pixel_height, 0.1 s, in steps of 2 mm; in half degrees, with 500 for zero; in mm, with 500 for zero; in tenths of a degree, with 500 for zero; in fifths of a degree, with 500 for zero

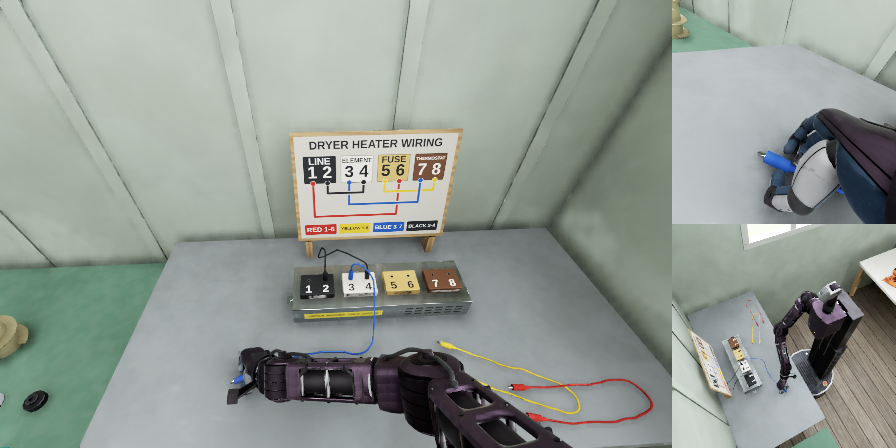R -212 715 266, -39 90 -17, -39 0 92, 12, tips 14 22 91, 14 57 91, 5 36 62, -8 34 55, -18 32 50. Base. Head -3 42. Camera 1537, 0 67 74, 100 0 0

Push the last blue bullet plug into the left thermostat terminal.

R242378410500500500501t500500500i500500500m500500500r500500500l501500500 B500500500
